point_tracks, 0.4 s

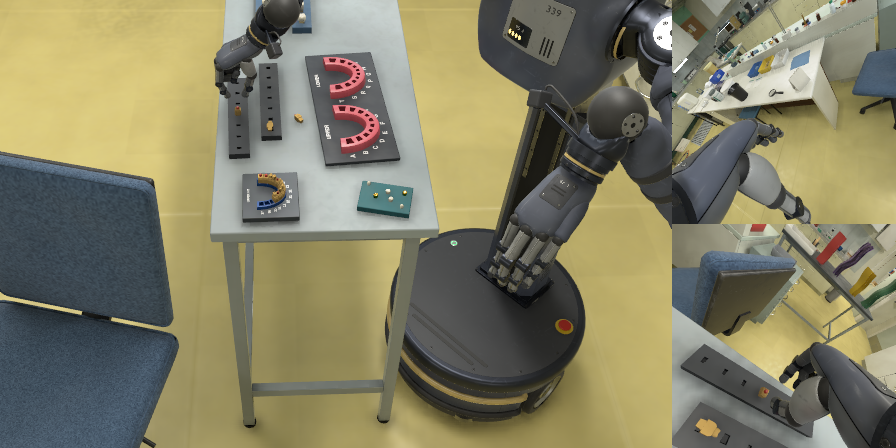R -215 -284 1719, -2 66 75, -100 5 -7, 11, tips 15 29 124, 15 66 126, 6 43 74, -10 40 66, -21 39 60. L 260 36 1103, -3 66 75, 73 -50 47, 96, tips 15 12 123, 21 -106 124, 4 -106 125, -13 -107 122, -28 -104 102. Base. Camera 1178, 3 -66 -75
0: (230.9, 45.3, 1.629)
1: (242.3, 91.1, 1.720)
2: (227.9, 91.6, 1.718)
3: (0.015, 0.029, 0.124)
4: (0.015, 0.066, 0.126)
5: (0.006, 0.043, 0.074)
6: (-0.010, 0.040, 0.066)
7: (-0.021, 0.039, 0.060)
10: (542.9, 189.4, 1.013)
11: (548.5, 228.1, 1.130)
12: (496.8, 271.6, 1.076)
13: (0.015, 0.012, 0.123)
14: (0.021, -0.106, 0.124)
15: (0.004, -0.106, 0.125)
16: (-0.013, -0.107, 0.122)
17: (-0.028, -0.104, 0.102)
base: (0.000, 0.000, 0.000)

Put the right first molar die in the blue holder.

0: (231.0, 50.1, 1.638)
1: (242.0, 95.5, 1.730)
2: (227.8, 95.9, 1.727)
4: (0.015, 0.065, 0.126)
5: (0.006, 0.043, 0.075)
6: (-0.010, 0.040, 0.065)
10: (543.0, 189.6, 1.013)
11: (548.6, 228.4, 1.130)
12: (496.9, 271.8, 1.076)
